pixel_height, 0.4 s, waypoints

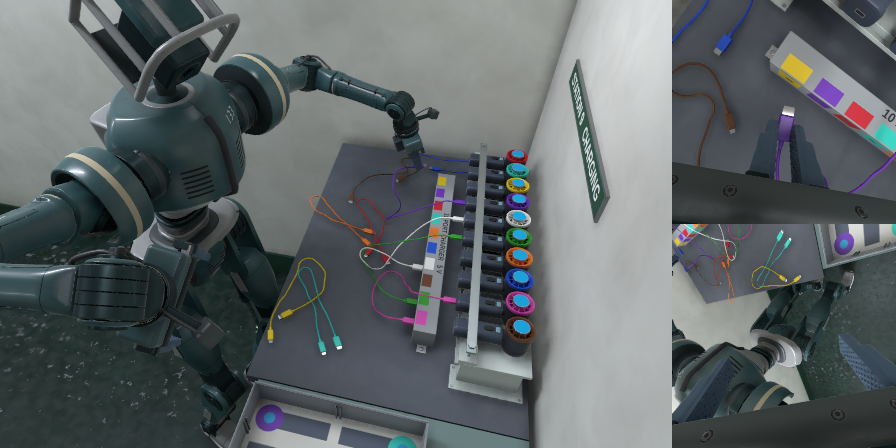R -211 542 420, 3 81 59, -30 57 -76, 110. L 231 884 1171, 32 94 5, 15 0 -99, 14. Base. Camera 1012, -1 69 72, 100 1 0

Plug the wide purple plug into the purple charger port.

R185296469 L421186067500546499486 B500500500
